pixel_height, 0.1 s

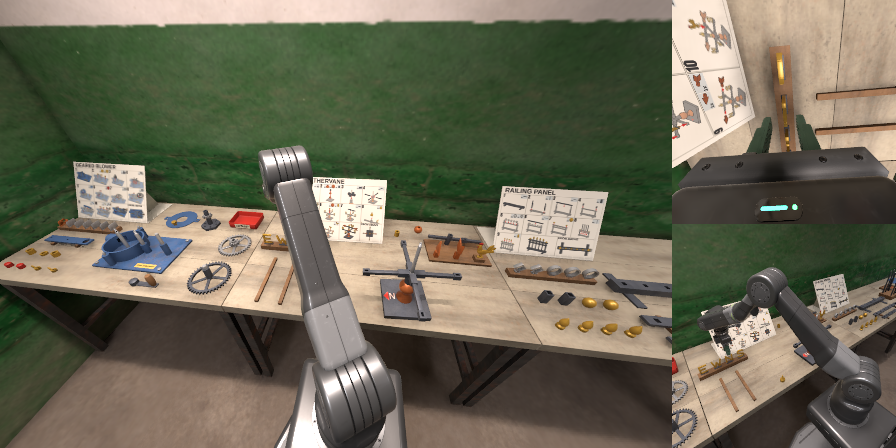R -174 627 758, 0 100 0, -12 0 -99, 34. Base. Head 7 38. Camera 736, 0 61 79, 100 0 0

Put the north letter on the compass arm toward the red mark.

R295232104 B500500500 E499500
